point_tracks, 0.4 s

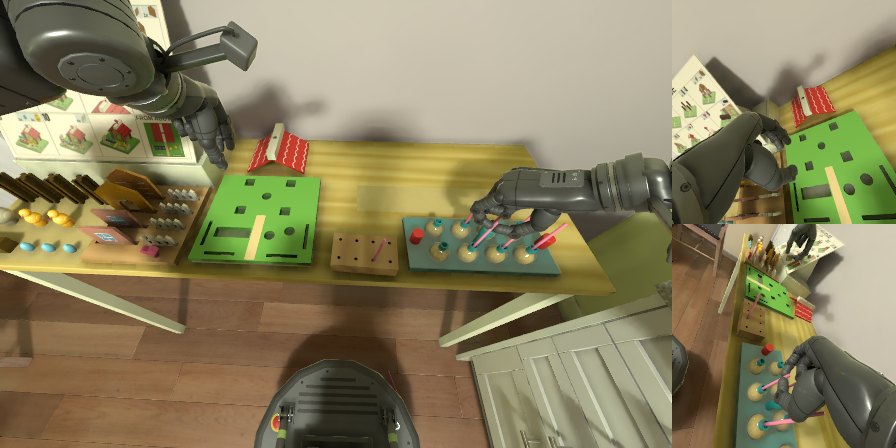R 254 7 402, -9 50 86, -86 -48 19, 0, tips 18 37 106, 19 52 108, 6 45 63, -10 43 57, -22 42 51. L -185 -117 392, 1 57 82, 19 80 -56, 32, tips 15 -23 124, 24 -70 125, 7 -70 125, -10 -40 66, -21 -39 59. Base. Camera 1237, 0 -57 -82
0: (548.1, 179.7, 0.299)
1: (492.5, 229.8, 0.400)
2: (480.9, 224.0, 0.404)
3: (0.018, 0.037, 0.106)
4: (0.019, 0.052, 0.108)
5: (0.006, 0.045, 0.063)
6: (-0.010, 0.043, 0.057)
7: (-0.022, 0.042, 0.051)
10: (183.0, 71.3, 0.294)
11: (220.3, 161.9, 0.378)
12: (222.8, 141.7, 0.407)
13: (0.015, -0.023, 0.124)
14: (0.024, -0.070, 0.125)
15: (0.007, -0.070, 0.125)
16: (-0.010, -0.040, 0.066)
17: (-0.021, -0.039, 0.059)
base: (0.000, 0.000, 0.000)

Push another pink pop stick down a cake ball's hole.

0: (548.2, 179.3, 0.298)
1: (492.5, 229.6, 0.399)
2: (480.8, 223.8, 0.403)
3: (0.018, 0.036, 0.106)
4: (0.019, 0.053, 0.108)
5: (0.006, 0.045, 0.064)
10: (182.7, 71.1, 0.294)
11: (220.2, 161.8, 0.377)
12: (222.6, 141.6, 0.407)
13: (0.015, -0.024, 0.124)
14: (0.024, -0.071, 0.125)
16: (-0.010, -0.041, 0.065)
